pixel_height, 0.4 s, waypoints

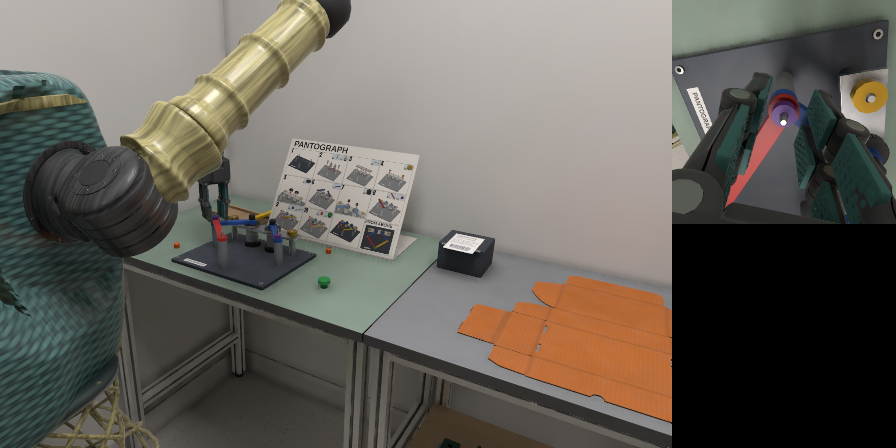R -316 450 1310, 1 100 -1, 84 0 55, 30. Base. Camera 563, 1 34 94, 100 -3 0

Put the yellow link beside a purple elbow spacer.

R218195150500472500504 B500500500
